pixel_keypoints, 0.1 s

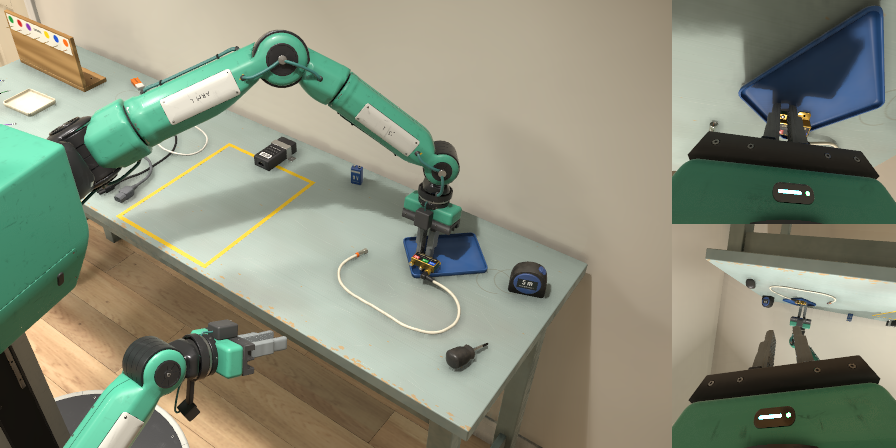R -102 189 1148, 75 -6 66, -66 -14 74, 26. L 188 58 1502, -8 86 51, 81 35 -47, 11. Camera 1836, -1 -76 -65

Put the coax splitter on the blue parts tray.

R372692500 L595467499591543500582537497
